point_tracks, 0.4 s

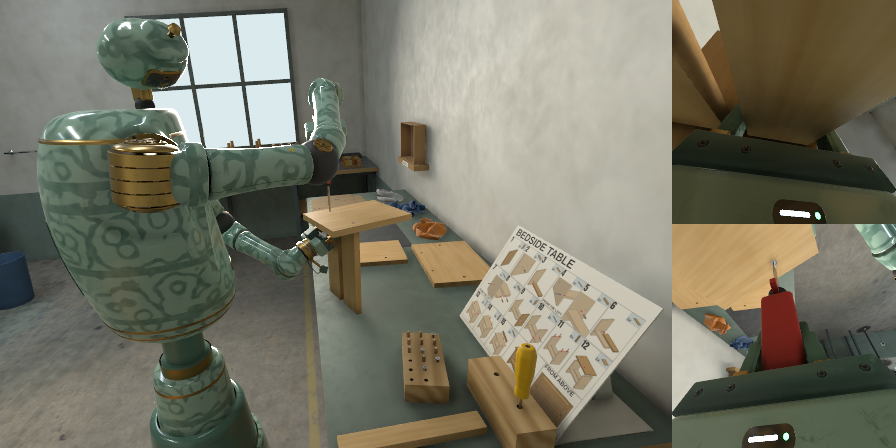R -31 -192 1125, -2 67 75, -98 12 -14, 42. L 13 -7 1172, 75 -63 22, -46 -26 85, 76. Base. Camera 1443, -7 -94 -32
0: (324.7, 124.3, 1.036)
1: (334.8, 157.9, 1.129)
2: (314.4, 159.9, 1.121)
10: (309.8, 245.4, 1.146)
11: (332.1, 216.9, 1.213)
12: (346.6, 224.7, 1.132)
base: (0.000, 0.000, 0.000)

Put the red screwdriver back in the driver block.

0: (324.9, 120.7, 1.032)
1: (332.6, 154.9, 1.126)
2: (315.7, 156.6, 1.117)
10: (310.2, 245.7, 1.144)
11: (332.5, 217.3, 1.208)
12: (346.0, 223.9, 1.136)
